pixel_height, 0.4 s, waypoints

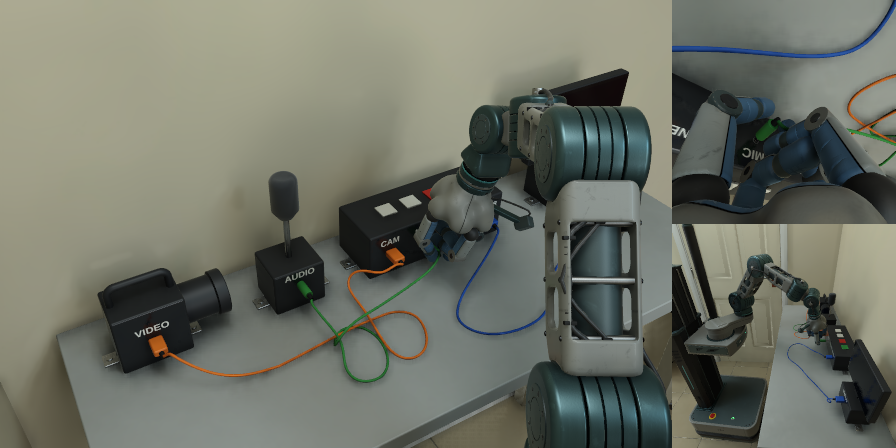R 155 728 877, -27 96 11, -90 -22 -38, 13, tips 0 -27 158, -15 0 129, 0 5 155, 22 0 97. Base. Camera 785, -1 60 80, 100 2 0

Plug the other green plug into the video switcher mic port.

R436253057500500500487t500522495i497500498m500491494r501500502 B500500500
